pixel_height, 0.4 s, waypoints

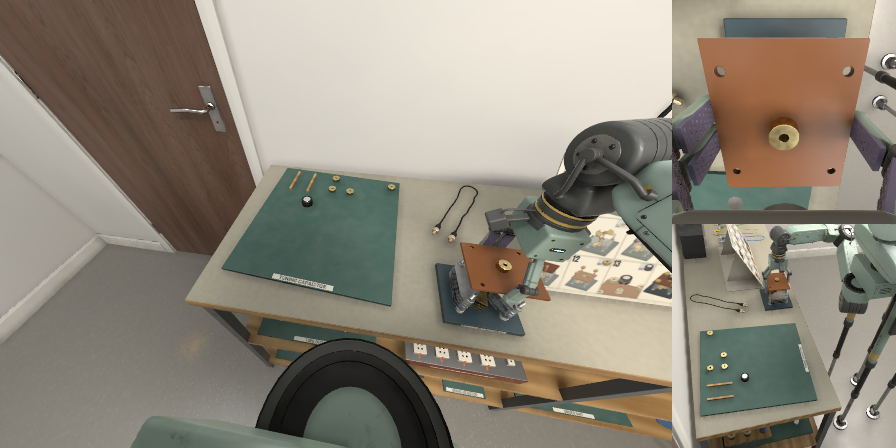R 314 375 223, 0 100 0, -18 0 -98, 103. Base. Camera 495, 0 74 67, 100 0 0

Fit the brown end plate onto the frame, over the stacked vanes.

R498272110500500500489 B500500500
